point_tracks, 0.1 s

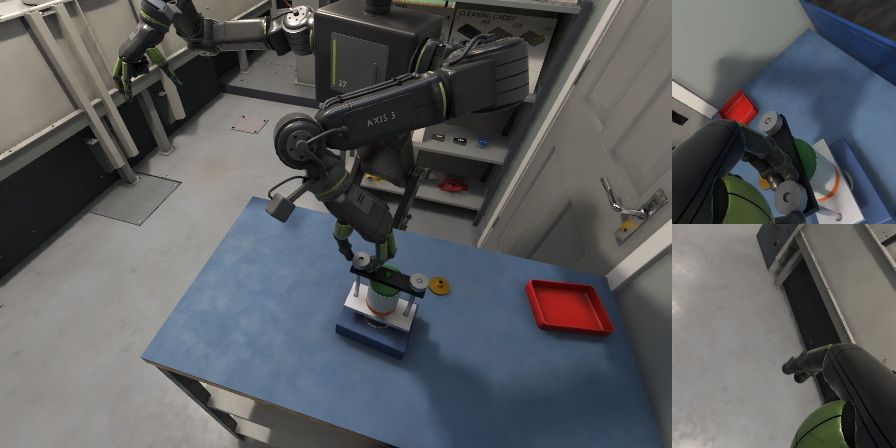R -446 -330 786, -2 67 74, -84 39 -37, 96, tips 15 -12 123, 24 105 124, 6 106 125, -10 40 66, -21 39 60. L 42 58 540, -1 67 74, -94 -26 22, 22, tips 14 -28 124, 23 -66 125, 6 -66 125, -10 -43 56, -22 -41 51. Base. Camera 639, 2 -67 -74
0: (130.2, 33.4, 0.697)
1: (176.9, 82.4, 0.808)
2: (126.8, 93.5, 0.765)
3: (0.015, -0.012, 0.123)
4: (0.024, 0.105, 0.124)
5: (0.006, 0.106, 0.125)
6: (-0.010, 0.040, 0.066)
7: (-0.021, 0.039, 0.060)
10: (365.9, 206.6, 0.451)
11: (347.8, 253.8, 0.544)
12: (371.9, 261.1, 0.535)
13: (0.014, -0.028, 0.124)
14: (0.023, -0.066, 0.125)
15: (0.006, -0.066, 0.125)
16: (-0.010, -0.043, 0.056)
17: (-0.022, -0.041, 0.051)
base: (0.000, 0.000, 0.000)

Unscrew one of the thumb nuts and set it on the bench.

4: (0.023, 0.106, 0.124)
7: (-0.021, 0.038, 0.060)
10: (366.0, 206.6, 0.450)
11: (351.9, 255.1, 0.542)
12: (367.7, 259.9, 0.536)
13: (0.017, -0.041, 0.120)
14: (0.022, -0.060, 0.123)
15: (0.006, -0.059, 0.122)
16: (-0.011, -0.044, 0.056)
17: (-0.021, -0.041, 0.052)
